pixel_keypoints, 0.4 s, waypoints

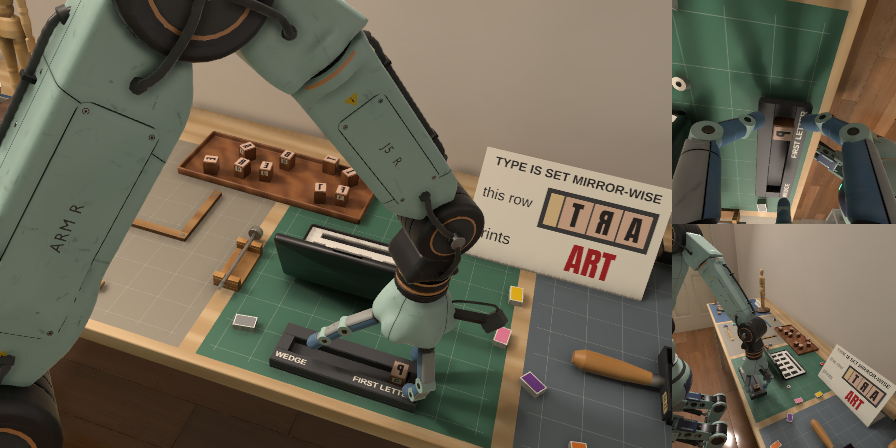R 82 180 816, -7 76 64, -66 45 -61, 100, tips 0 -33 146, 24 16 145, -98 56 127. Base. Camera 694, 7 -76 -64

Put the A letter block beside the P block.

R579615500591675498536755502t500505500i499497501m499500499
